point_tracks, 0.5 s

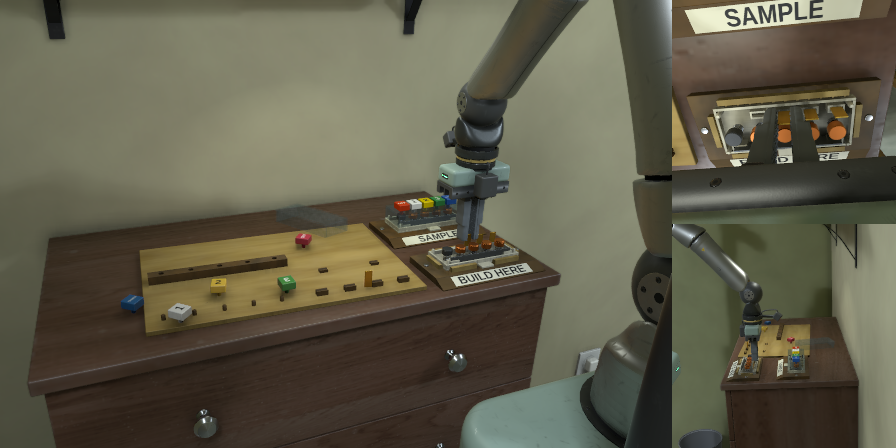R 228 14 979, -1 93 38, 93 -13 35, 11. Base. Camera 433, 2 -92 -38
0: (474.1, 163.9, 0.934)
1: (459.1, 232.2, 0.974)
2: (474.3, 229.8, 0.984)
base: (0.000, 0.000, 0.000)

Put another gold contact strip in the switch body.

0: (473.8, 166.9, 0.935)
1: (456.4, 235.3, 0.974)
2: (476.5, 232.1, 0.988)
